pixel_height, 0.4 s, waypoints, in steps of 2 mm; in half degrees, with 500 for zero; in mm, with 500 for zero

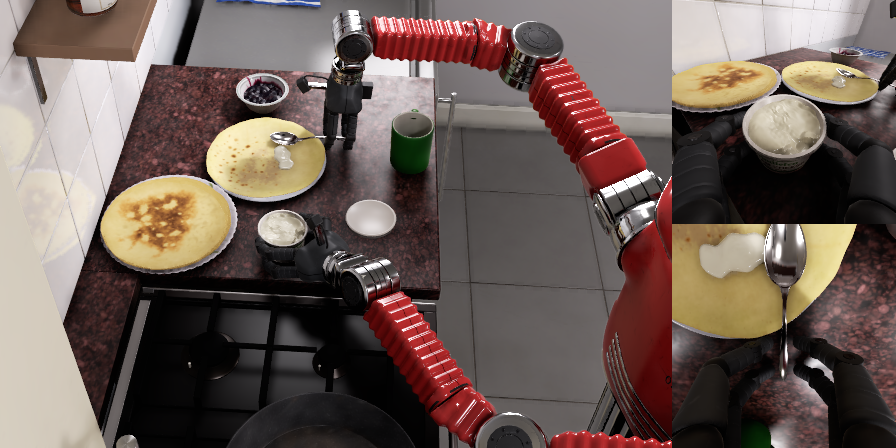R 19 1148 1318, -10 99 -1, -7 0 100, 21, tips 18 -19 147, 18 18 147, -18 19 146, -18 -19 146. L -72 1136 1033, -59 36 72, 77 0 64, 74, tips 18 46 147, 18 -44 147, -18 -42 147, -18 42 147. Camera 2066, 1 73 69, 100 -1 0

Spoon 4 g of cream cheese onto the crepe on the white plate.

R334135460500504500490t500503500i500496500m500498500r500502500 L284238465500500500485t500498500i500504500m500500500r500499500
